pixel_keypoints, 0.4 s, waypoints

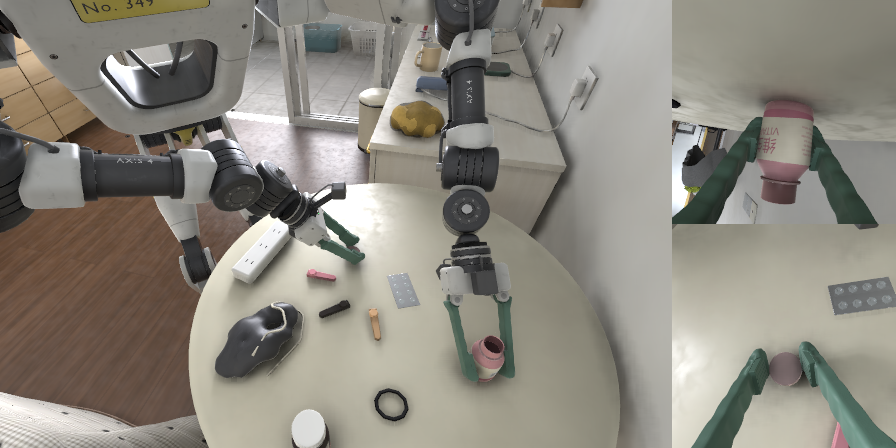R 37 54 733, 65 46 61, 19 68 -71, 34. L 239 228 532, 8 98 -18, 100 -7 4, 40. Camera 570, -2 -72 -69

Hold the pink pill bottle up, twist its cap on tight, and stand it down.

R475480476511509474516531483 L638598500665710500634715500
